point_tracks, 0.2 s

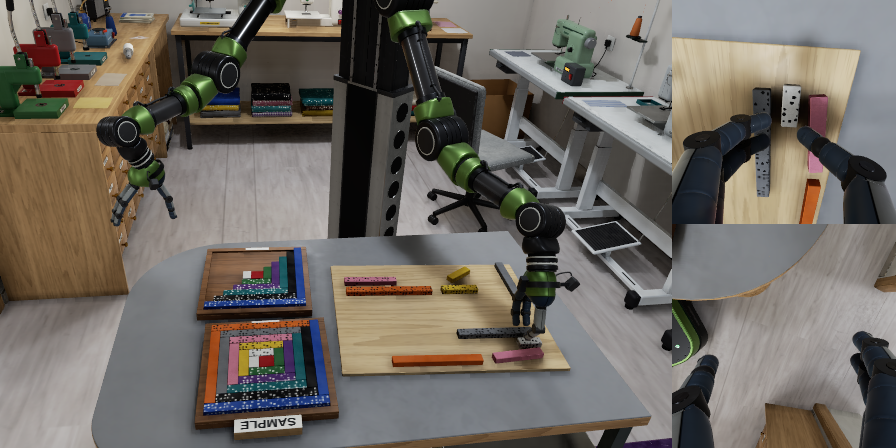R -495 -20 1394, -16 92 36, -79 10 -60, 126, tips 0 -75 146, 12 74 147, -12 74 147. L 406 220 1152, -6 84 54, 4 54 -84, 25, tips 0 22 146, 12 -21 147, -12 -21 146. Base. Camera 828, 4 -85 -52
0: (145.7, 171.1, 1.350)
1: (171.6, 212.7, 1.438)
2: (114.9, 217.8, 1.350)
3: (0.000, -0.075, 0.146)
4: (0.012, 0.074, 0.147)
5: (-0.012, 0.074, 0.147)
10: (538.9, 281.9, 1.088)
11: (528.0, 333.1, 1.133)
12: (520.8, 318.4, 1.171)
13: (0.000, 0.022, 0.146)
14: (0.012, -0.021, 0.147)
15: (-0.012, -0.021, 0.146)
base: (0.000, 0.000, 0.000)

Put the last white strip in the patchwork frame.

0: (145.6, 171.2, 1.350)
1: (171.5, 212.7, 1.438)
2: (114.8, 217.8, 1.350)
10: (546.8, 284.8, 1.087)
11: (536.7, 336.4, 1.131)
12: (528.7, 321.8, 1.169)
13: (0.000, 0.021, 0.146)
14: (0.012, -0.021, 0.146)
15: (-0.012, -0.020, 0.147)
